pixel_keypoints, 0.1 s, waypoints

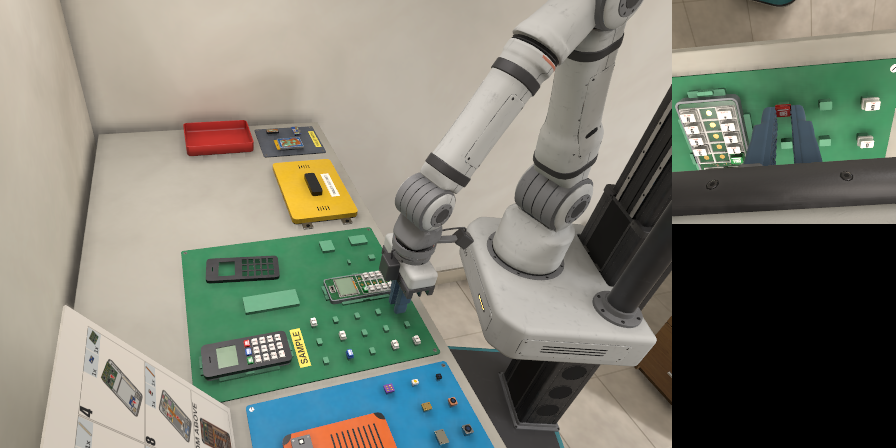R 111 140 842, -10 77 63, 30 62 -72, 11. Camera 645, 9 -78 -62

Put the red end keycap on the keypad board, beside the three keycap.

R574537495557603493563620498
